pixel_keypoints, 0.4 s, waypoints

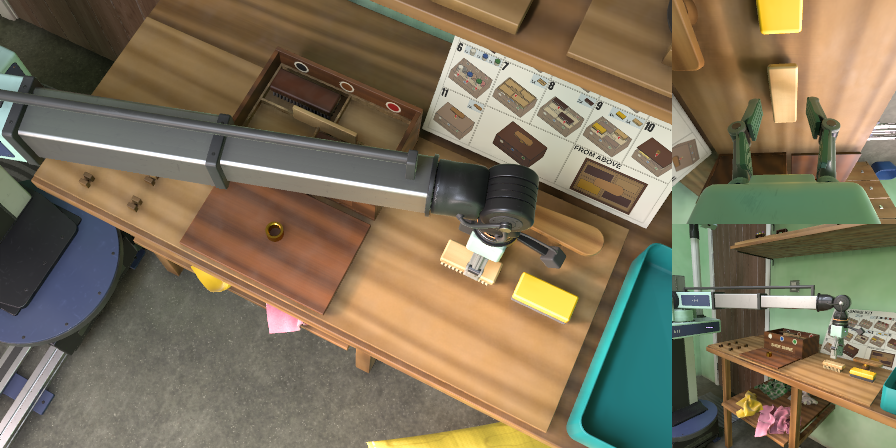R 229 48 1209, 2 36 93, -46 83 -31, 54. Base. Camera 1236, -2 -36 -93

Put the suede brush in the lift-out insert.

R651520538649529534630586535
